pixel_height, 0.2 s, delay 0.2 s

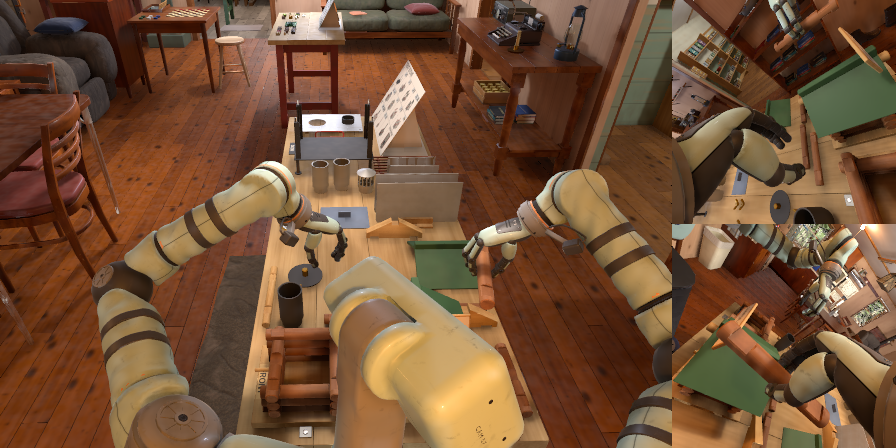R 268 548 628, -10 100 -1, -98 -9 19, 19, tips 13 23 104, 18 55 105, 3 55 105. L -20 555 671, 0 100 -1, -87 0 -49, 32, tips 13 -17 104, 18 -62 105, 4 -62 105. Base. Camera 836, 0 58 82, 100 0 0

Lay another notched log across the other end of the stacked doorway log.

R444249356501541501486t501514496i500491497m500495498 L325258281500500500499t500500500i500501500
